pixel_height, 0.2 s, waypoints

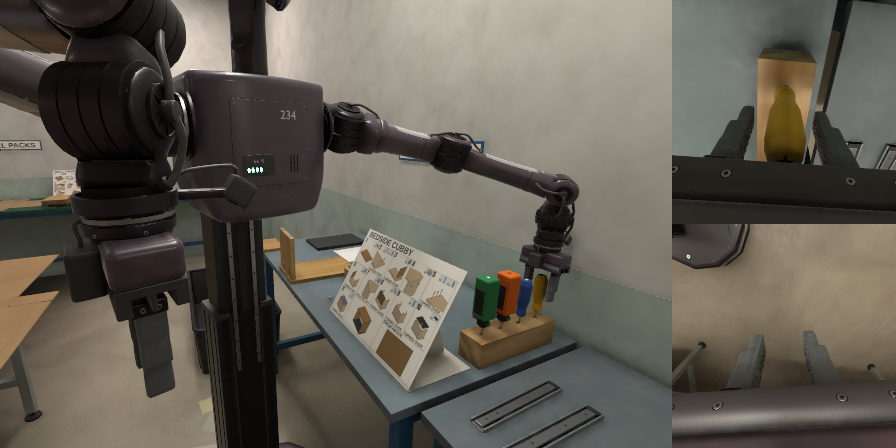R -159 190 259, 0 100 0, 62 0 -78, 36. L 551 411 863, -6 100 -3, 42 0 -91, 56. Base. Camera 556, 0 24 97, 100 0 0

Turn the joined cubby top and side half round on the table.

R152363367500500500500 L539280178500500500500 B500500500
